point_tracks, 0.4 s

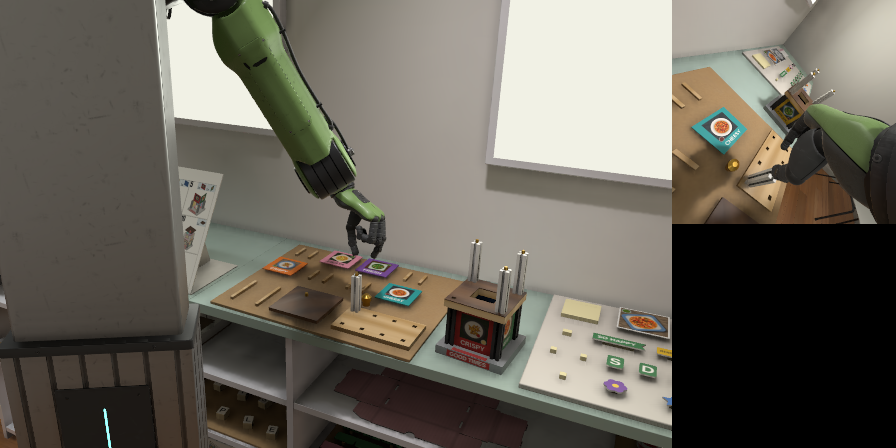R 63 60 1351, -6 98 16, 92 12 -38, 15, tips 15 26 124, 15 68 125, 6 44 74, -10 40 66. Base. Camera 685, 1 -94 -35
0: (367.7, 195.9, 1.331)
1: (356.4, 249.0, 1.358)
2: (371.4, 251.2, 1.344)
3: (0.015, 0.026, 0.124)
4: (0.015, 0.068, 0.125)
5: (0.006, 0.044, 0.074)
6: (-0.010, 0.040, 0.066)
base: (0.000, 0.000, 0.000)

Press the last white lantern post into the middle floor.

0: (361.7, 217.0, 1.326)
1: (348.4, 269.3, 1.353)
2: (363.0, 272.5, 1.337)
3: (0.015, 0.025, 0.124)
4: (0.015, 0.067, 0.125)
